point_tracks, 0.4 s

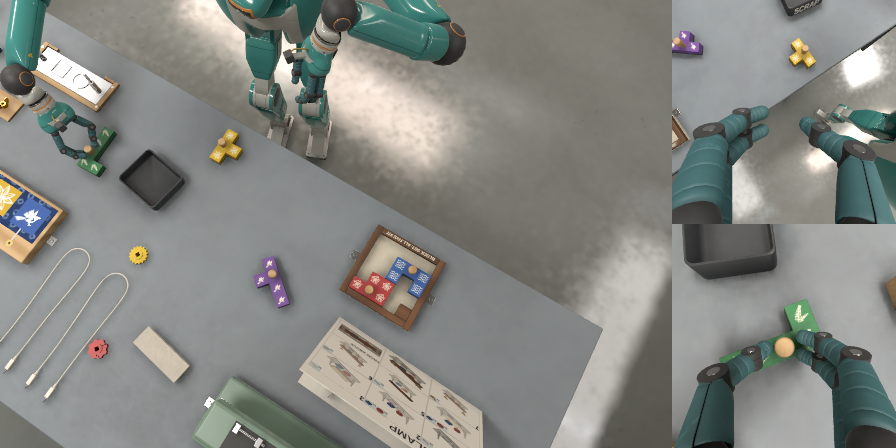R -690 -211 1345, 33 58 74, -72 67 -20, 25, tips 0 -21 146, 12 21 146, -12 20 147. L -84 -318 1134, -39 39 83, -37 -89 25, 34, tips 0 26 146, 12 -25 147, -12 -25 147. Base. Camera 1283, 0 -27 -96
0: (53.0, 114.4, 1.256)
1: (92.7, 141.6, 1.350)
2: (79.3, 152.0, 1.341)
3: (0.000, -0.021, 0.146)
4: (0.012, 0.021, 0.146)
5: (-0.012, 0.020, 0.147)
10: (317.4, 51.5, 1.034)
11: (295.0, 77.5, 1.140)
12: (303.1, 96.4, 1.127)
13: (0.000, 0.026, 0.146)
14: (0.012, -0.025, 0.147)
15: (-0.012, -0.025, 0.147)
base: (0.000, 0.000, 0.000)

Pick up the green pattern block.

0: (52.9, 114.4, 1.256)
1: (90.8, 143.0, 1.348)
2: (81.2, 150.5, 1.342)
3: (0.000, -0.017, 0.146)
4: (0.012, 0.014, 0.146)
5: (-0.012, 0.011, 0.147)
10: (317.4, 51.5, 1.034)
11: (295.0, 77.4, 1.140)
12: (303.2, 96.4, 1.127)
